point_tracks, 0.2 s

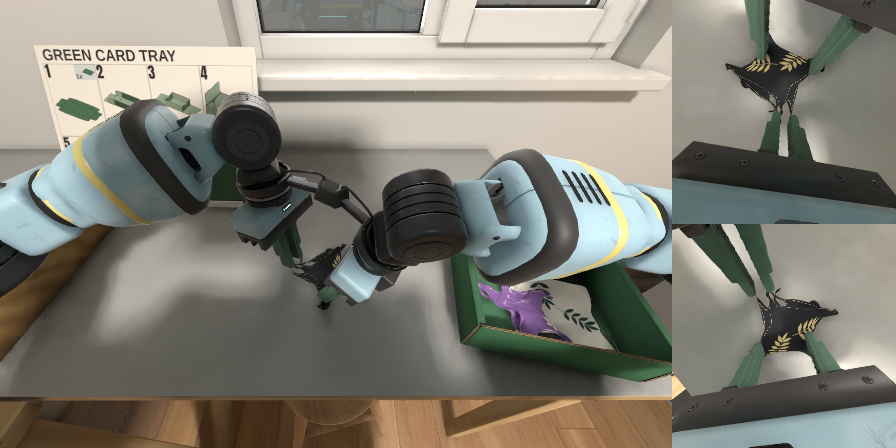R 2 88 411, -38 45 81, 52 -61 59, 58. L -74 52 420, 12 76 64, -49 61 -62, 12. Base. Head 0 46. Camera 1153, 0 -70 -72
0: (373.8, 250.5, 0.315)
1: (323.1, 296.6, 0.388)
2: (348.3, 260.8, 0.434)
10: (269.5, 194.2, 0.343)
11: (284.5, 261.4, 0.410)
12: (296.1, 248.2, 0.430)
base: (0.000, 0.000, 0.000)
head: (-0.001, 0.799)

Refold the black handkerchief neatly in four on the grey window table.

0: (372.4, 254.4, 0.324)
1: (323.4, 300.6, 0.396)
2: (347.9, 265.4, 0.443)
10: (267.4, 189.0, 0.340)
11: (282.8, 257.7, 0.407)
12: (294.6, 244.7, 0.426)
